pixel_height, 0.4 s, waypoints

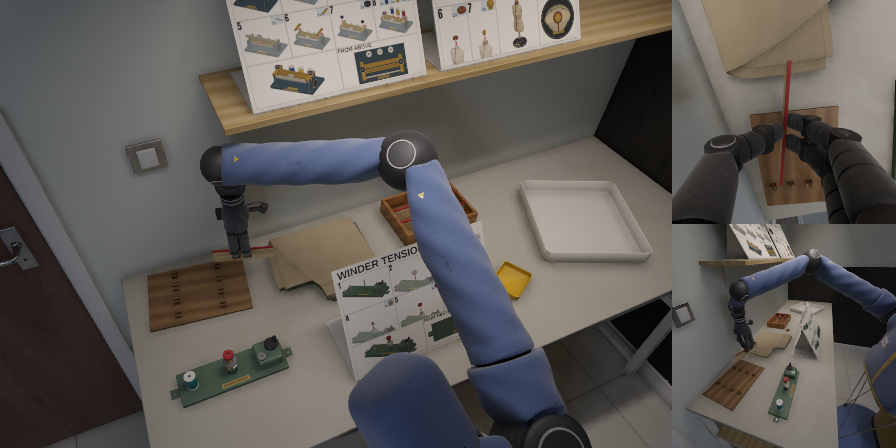R -260 1060 948, 0 100 -1, 12 -1 -99, 0, tips 0 -10 176, 15 10 178, -15 10 177. Base. Camera 1184, 0 71 70, 100 0 0

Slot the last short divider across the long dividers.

R293238124496544498500t500528484i500475488m500477488 B500500500
